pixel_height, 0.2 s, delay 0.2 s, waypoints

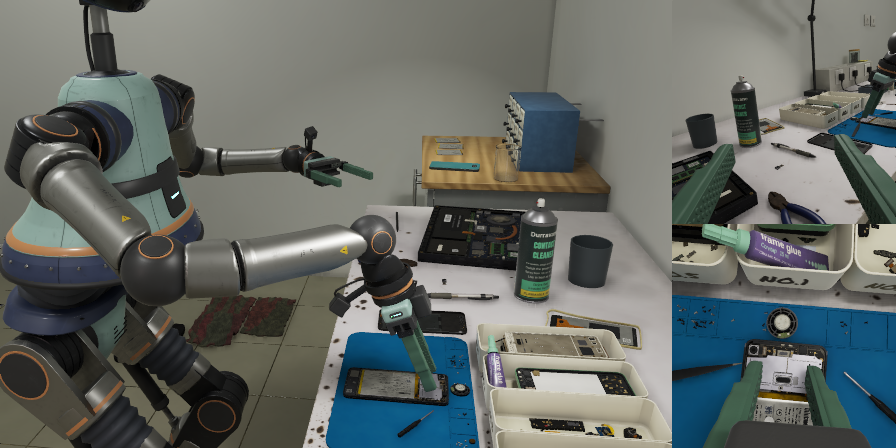R 131 531 798, 37 93 -4, -14 2 -99, 34. L 33 396 1369, 61 0 -79, -79 0 -61, 80. Camera 563, 0 35 94, 100 1 0

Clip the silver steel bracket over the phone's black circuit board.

R430376027499500500500 L351178167499500501500
